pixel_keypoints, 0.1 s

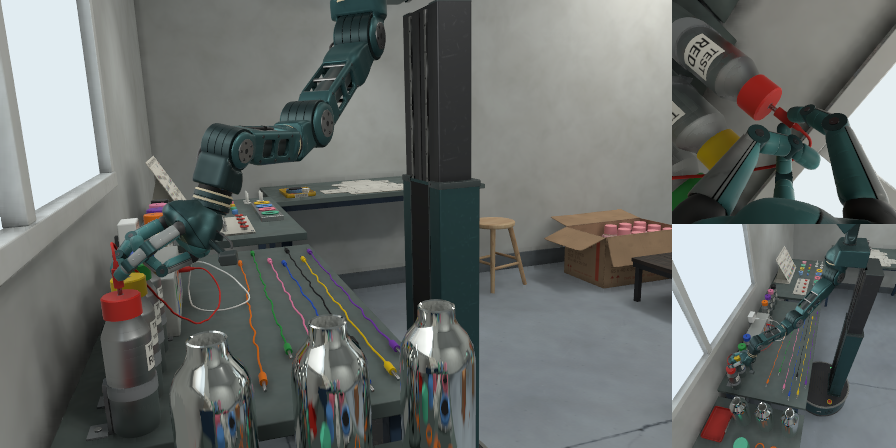R -302 72 777, -71 58 -40, -42 -80 -43, 21, tips 0 30 106, 12 7 151, -12 7 151. Base. Camera 447, -5 -98 -20

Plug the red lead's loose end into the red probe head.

R358504501296586498285566506t500500500i483491489m516492490 B500500500
